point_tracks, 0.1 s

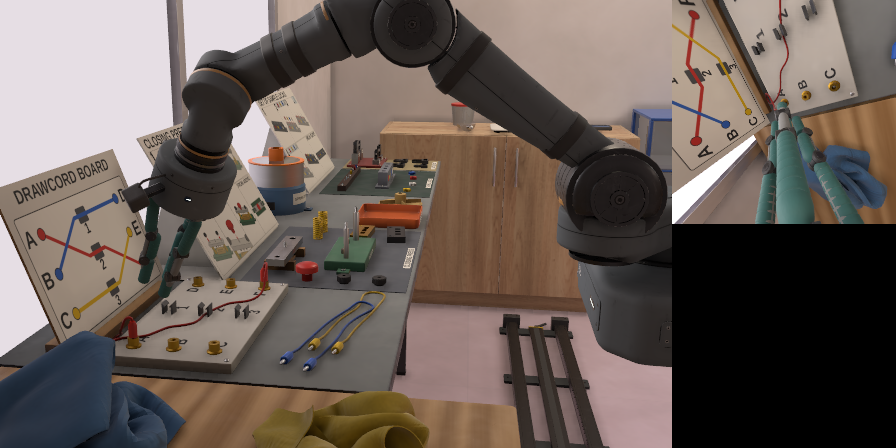R -242 74 1053, -36 78 51, 93 28 23, 25. Base. Camera 457, 0 -97 -25
0: (181.9, 207.4, 0.992)
1: (143.0, 272.3, 1.048)
2: (175.3, 280.9, 1.058)
base: (0.000, 0.000, 0.000)

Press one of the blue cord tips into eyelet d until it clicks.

0: (196.1, 190.3, 1.005)
1: (159.9, 261.8, 1.052)
2: (191.7, 271.0, 1.057)
